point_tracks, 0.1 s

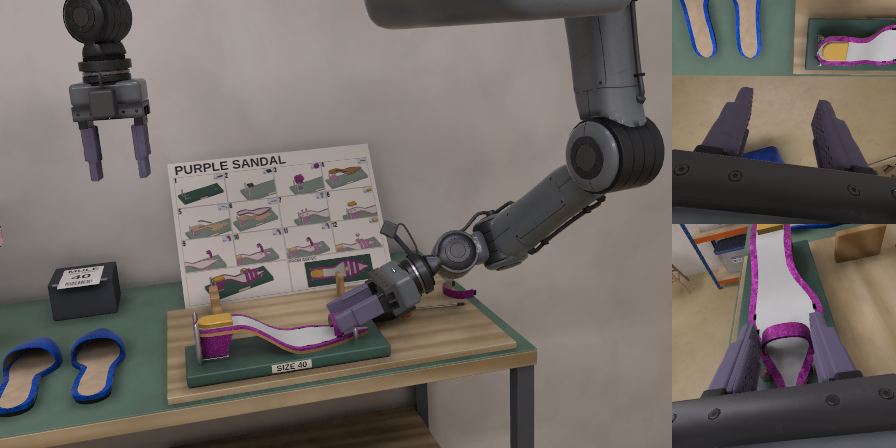R 7 144 1168, -89 45 -10, -22 -22 95, 47. L -304 -77 1037, 7 96 26, 100 -7 2, 56. Base. Camera 504, -7 -96 -25
0: (405.6, 279.2, 1.180)
1: (344.1, 321.4, 1.136)
2: (334.7, 307.2, 1.199)
10: (106.9, 82.3, 1.006)
11: (146.5, 166.7, 1.038)
12: (92.3, 170.6, 1.036)
base: (0.000, 0.000, 0.000)

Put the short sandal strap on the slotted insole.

0: (405.6, 279.8, 1.180)
1: (345.2, 323.5, 1.130)
2: (333.9, 306.5, 1.206)
10: (107.0, 82.3, 1.006)
11: (146.6, 166.7, 1.038)
12: (92.5, 170.6, 1.037)
